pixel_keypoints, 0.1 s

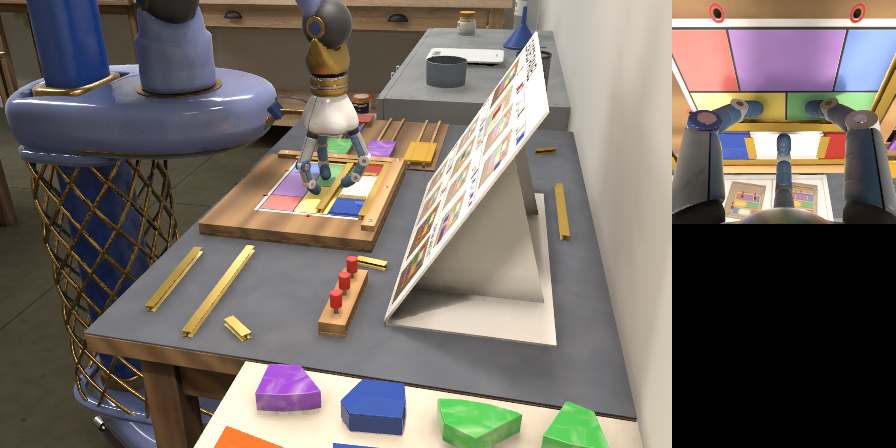R -8 -71 1053, 2 89 45, 70 -33 63, 47, tips 0 -35 144, 31 18 144, -21 12 140. Base. Camera 435, -2 -89 -45

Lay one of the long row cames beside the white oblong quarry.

R493337503471456490518427516t500486500i515509503m469518508 B500500500
